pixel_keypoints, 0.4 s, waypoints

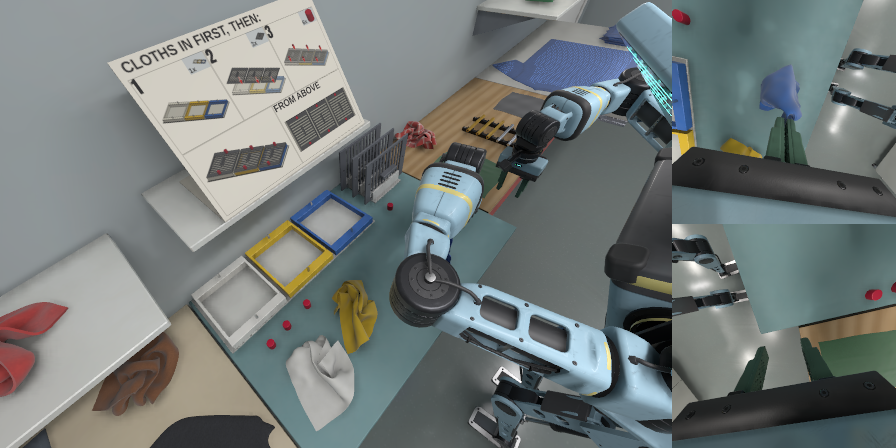R 528 -107 912, 10 65 76, -71 -48 51, 46. L 286 6 783, 9 66 75, 72 48 -50, 2. Base. Camera 821, -9 -64 -76

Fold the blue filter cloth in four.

R686400499682453500660440499 L627422431618481441614477437 B500500500
